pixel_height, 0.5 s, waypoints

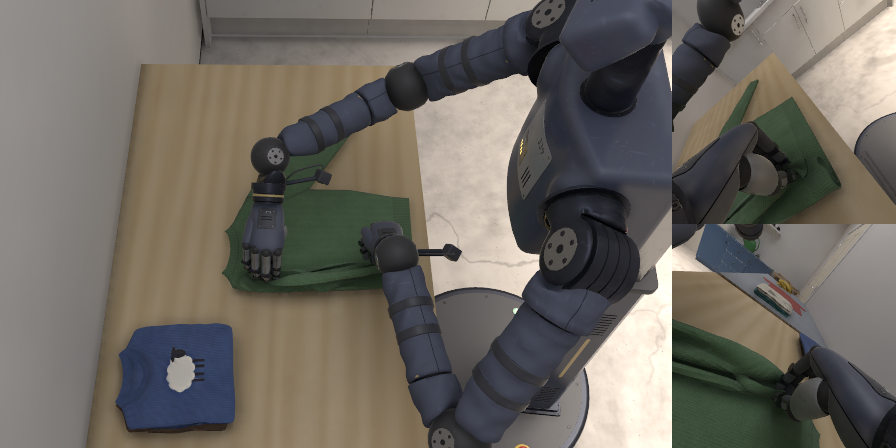R -65 1295 720, 1 95 -31, -6 -31 -95, 0, tips 14 40 124, 20 54 126, 4 54 125, -13 54 122, -28 55 110. L 155 1292 751, 0 100 0, 7 0 -100, 0, tips 15 -37 125, 17 -53 126, 3 -49 126, -12 -47 122, -28 -49 109. Base. Camera 1327, 4 84 54, 100 -4 0

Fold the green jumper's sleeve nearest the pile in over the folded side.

R273265042503500500523t501489500i502512500m500512500r500512500l501512499 L386259034500500500501t504471487i502517493m501510496r500499500l500499500 B500500500
